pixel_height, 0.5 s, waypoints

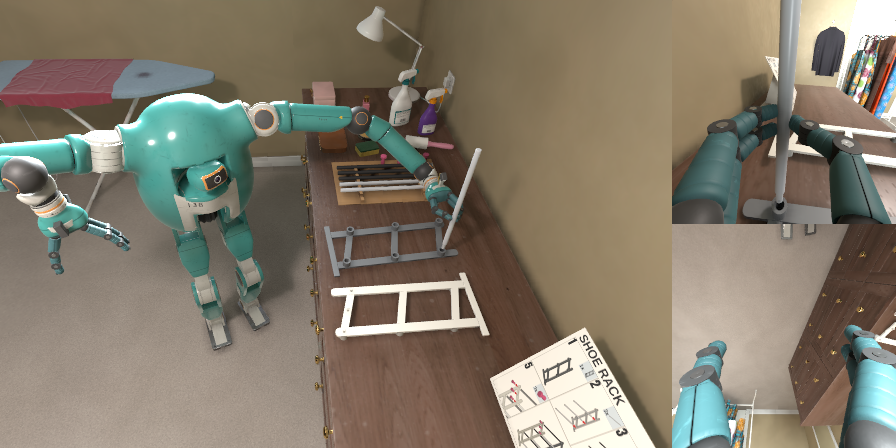R -534 753 598, 17 99 -3, 89 -14 44, 126, tips 0 -75 146, 12 74 147, -12 74 147. L 415 915 924, 26 0 -97, -97 0 -26, 8, tips 0 13 144, 12 -13 146, -12 -13 146. Base. Camera 1105, 3 72 69, 100 -4 0

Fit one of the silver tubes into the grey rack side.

R091254352i500500500m500500500 L451218177499500500492t500465477i500532481m500531481 B500500500
